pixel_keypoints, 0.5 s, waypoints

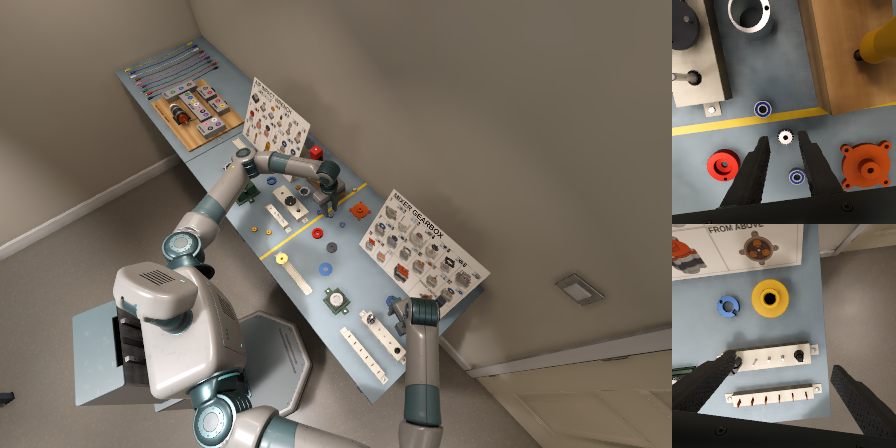R 212 345 975, 1 49 87, 42 79 -45, 128. L -26 -55 1329, 0 49 87, 76 -56 32, 38. Base. Camera 1173, -1 -49 -87

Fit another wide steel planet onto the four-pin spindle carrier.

R573649500 L493461516499478515489489516 B500500500
